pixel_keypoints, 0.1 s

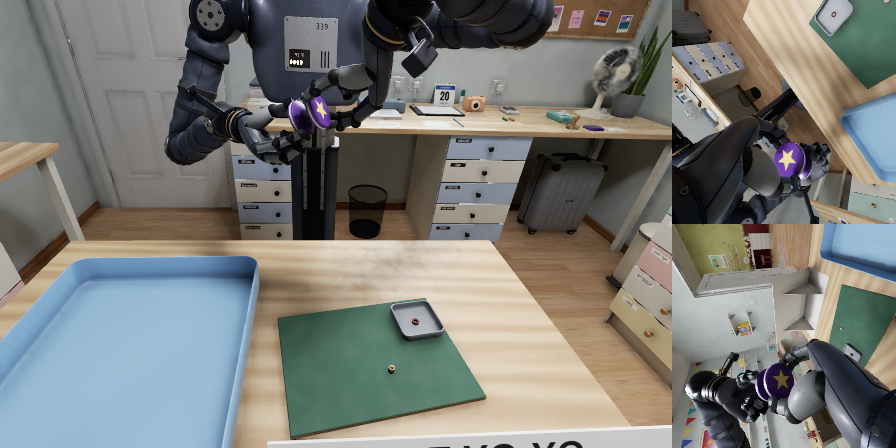R -59 -164 553, 85 -26 -46, 6 92 -39, 48, tips 16 18 123, 23 83 128, 7 80 125, -10 43 56, -22 42 51. L -20 -173 529, -85 26 46, -53 -30 -80, 47, tips 15 -14 124, 24 -77 125, 6 -76 125, -10 -40 63, -21 -40 57. Base. Camera 504, 4 -85 -52

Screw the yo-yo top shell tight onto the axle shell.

R407384499460320485464366513t500533489i500495500m499473490r500500500l500500500 L559273500476309515495344485t503463490i498521496m500520494r500500497l501500498 B500500500
